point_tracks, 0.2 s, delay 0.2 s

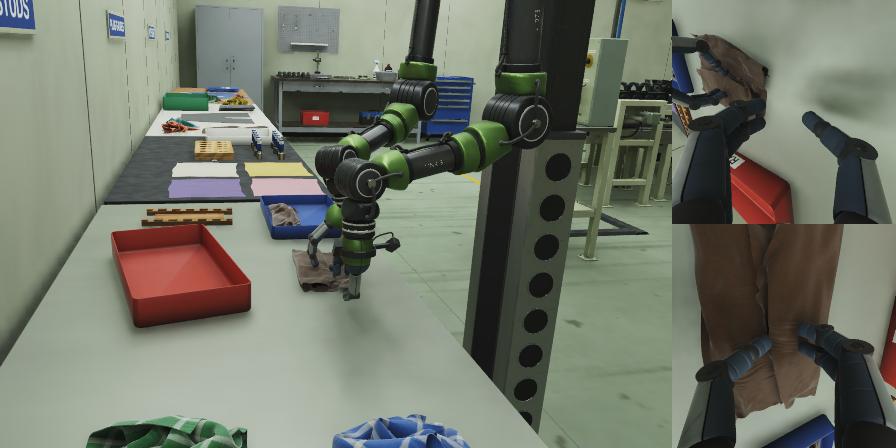R -25 88 1352, -40 90 19, -89 -34 -30, 28, tips 0 -22 145, 12 23 147, -12 23 147. L 19 114 1168, -15 61 78, 15 79 -59, 40, tips 0 29 146, 12 -28 147, -12 -28 147. Base. Camera 1316, 4 -96 -29
0: (345.5, 214.4, 1.329)
1: (333.6, 264.7, 1.359)
2: (314.7, 258.0, 1.345)
3: (0.000, -0.022, 0.145)
4: (0.012, 0.023, 0.147)
5: (-0.012, 0.023, 0.147)
10: (355.4, 245.8, 1.074)
11: (346.9, 293.7, 1.150)
12: (342.1, 268.0, 1.186)
13: (0.000, 0.029, 0.146)
14: (0.012, -0.028, 0.147)
15: (-0.012, -0.028, 0.147)
base: (0.000, 0.000, 0.000)

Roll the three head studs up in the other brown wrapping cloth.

0: (347.3, 214.9, 1.331)
1: (336.6, 265.5, 1.362)
2: (315.4, 258.0, 1.346)
3: (0.000, -0.028, 0.147)
5: (-0.012, 0.023, 0.146)
10: (355.4, 245.7, 1.074)
11: (346.9, 293.8, 1.150)
12: (342.1, 267.9, 1.186)
